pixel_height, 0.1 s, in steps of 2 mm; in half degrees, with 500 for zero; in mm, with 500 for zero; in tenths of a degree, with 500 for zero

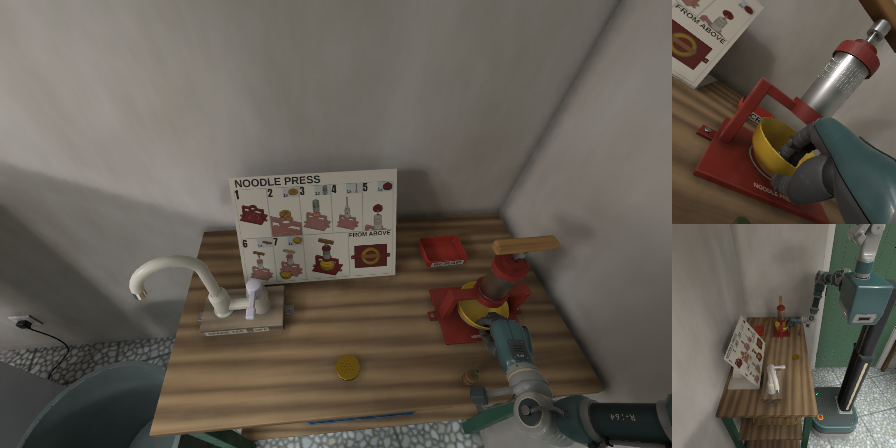R 351 708 295, 2 81 58, 6 -58 81, 2, tips 15 37 125, 24 55 126, 7 53 126, -11 43 56, -22 42 51. Base. Camera 1543, 0 75 67, 100 0 0

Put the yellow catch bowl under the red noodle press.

R483327417500499500503t500499500i500503500m500502500r500500500l500500500 B500500500
